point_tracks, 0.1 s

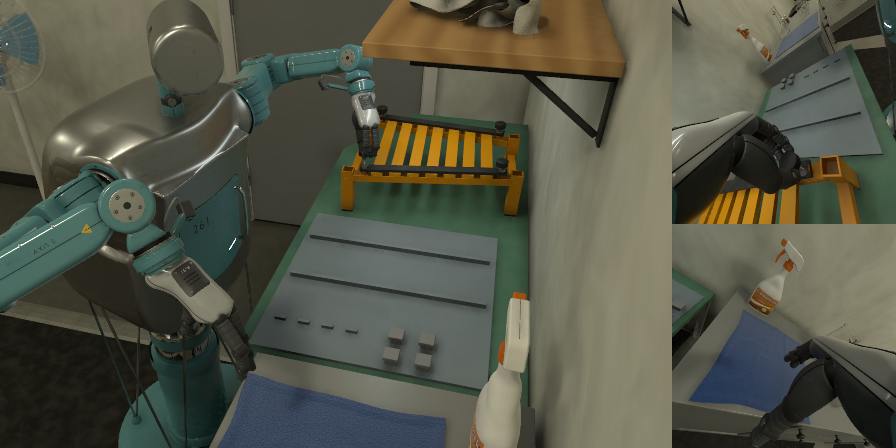R -164 167 800, 1 82 57, 80 33 -50, 96, tips 15 -12 123, 21 106 124, 4 106 125. L 71 -184 1464, 1 82 57, -36 -53 77, 21, tips 15 -29 124, 24 -66 125, 6 -64 125. Base. Camera 852, -1 -82 -57
0: (202.3, 277.3, 0.732)
1: (185.8, 327.3, 0.829)
2: (245.2, 364.7, 0.771)
3: (0.015, -0.012, 0.123)
4: (0.021, 0.106, 0.124)
5: (0.004, 0.106, 0.125)
10: (364.7, 104.0, 1.396)
11: (360.5, 145.7, 1.480)
12: (367.0, 152.8, 1.448)
13: (0.015, -0.029, 0.124)
14: (0.024, -0.066, 0.125)
15: (0.006, -0.064, 0.125)
base: (0.000, 0.000, 0.000)

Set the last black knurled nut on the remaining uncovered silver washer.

0: (202.2, 277.3, 0.733)
1: (185.7, 327.3, 0.830)
2: (245.1, 364.6, 0.772)
10: (364.8, 106.5, 1.399)
11: (361.8, 149.2, 1.477)
12: (365.9, 153.7, 1.457)
13: (0.016, -0.044, 0.120)
14: (0.023, -0.057, 0.123)
15: (0.006, -0.058, 0.123)
